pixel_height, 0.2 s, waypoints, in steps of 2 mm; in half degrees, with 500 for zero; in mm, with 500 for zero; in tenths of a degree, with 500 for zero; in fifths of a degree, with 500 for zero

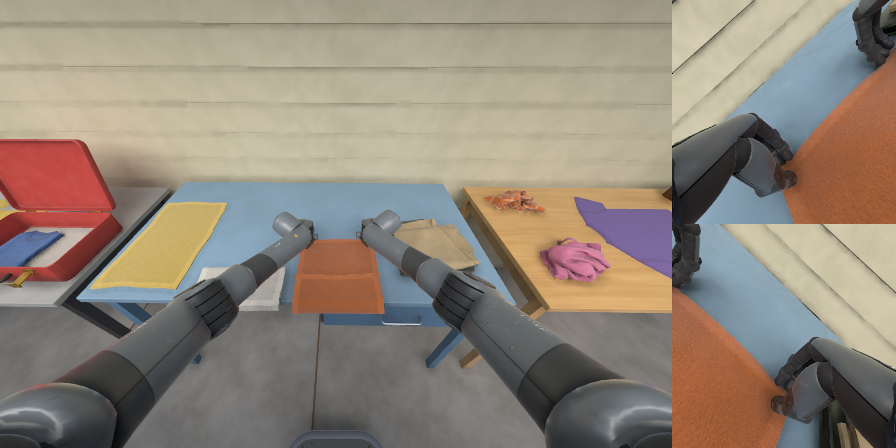R 128 670 631, 0 100 4, -16 -4 99, 14, tips 16 29 124, 24 58 125, 6 60 125, -14 60 121. L -114 669 625, 2 100 6, -19 7 -98, 14, tips 16 -30 124, 25 -60 125, 6 -61 125, -14 -62 121. Base. Head 0 43. Camera 1509, 0 68 73, 100 0 0

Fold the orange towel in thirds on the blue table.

R366240416498501500486t501508500i499491500m500492500r501490500 L307241417498500500486t501491499i499509499m500509499r500506500 B500500500
